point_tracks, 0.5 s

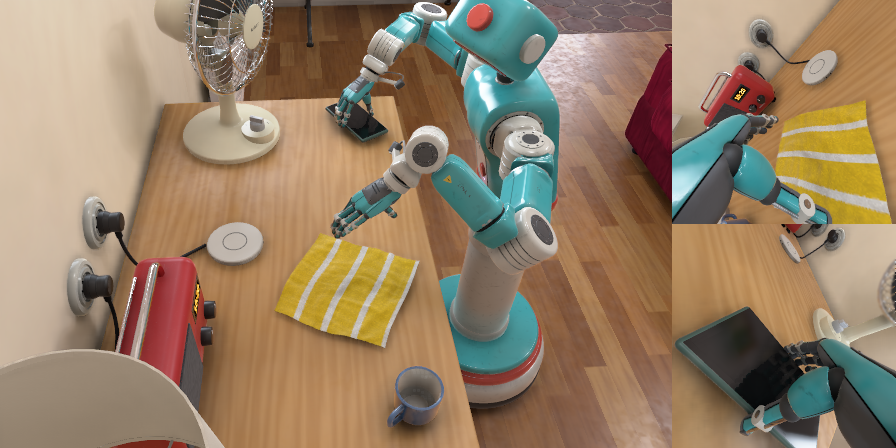R 45 -234 1274, 0 74 67, -82 38 -42, 63, tips 10 -10 80, 14 70 82, 3 70 82, -8 69 80, -19 65 69. L 44 -1 909, -5 68 73, 95 -20 26, 63, tips 10 19 75, 13 -80 77, 3 -82 75, -8 -82 73, -19 -79 59. Camera 1507, 0 -71 -71
0: (356.9, 67.8, 1.194)
1: (370.3, 112.2, 1.292)
2: (340.0, 123.4, 1.256)
3: (0.010, -0.010, 0.080)
4: (0.014, 0.070, 0.082)
5: (0.003, 0.070, 0.082)
6: (-0.008, 0.069, 0.080)
7: (-0.019, 0.065, 0.069)
10: (370.5, 165.2, 0.821)
11: (387.2, 216.9, 0.919)
12: (338.2, 227.4, 0.898)
13: (0.010, 0.019, 0.075)
14: (0.013, -0.080, 0.077)
15: (0.003, -0.082, 0.075)
16: (-0.008, -0.082, 0.073)
17: (-0.019, -0.079, 0.059)

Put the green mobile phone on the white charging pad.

0: (341.1, 88.1, 1.130)
1: (355.4, 134.8, 1.224)
2: (324.3, 143.7, 1.198)
3: (0.009, 0.006, 0.084)
4: (0.014, 0.060, 0.084)
5: (0.003, 0.067, 0.082)
6: (-0.008, 0.066, 0.081)
10: (370.2, 165.9, 0.821)
11: (387.0, 217.6, 0.919)
12: (337.9, 228.1, 0.898)
13: (0.010, 0.019, 0.074)
14: (0.014, -0.082, 0.074)
15: (0.003, -0.083, 0.075)
17: (-0.019, -0.079, 0.060)
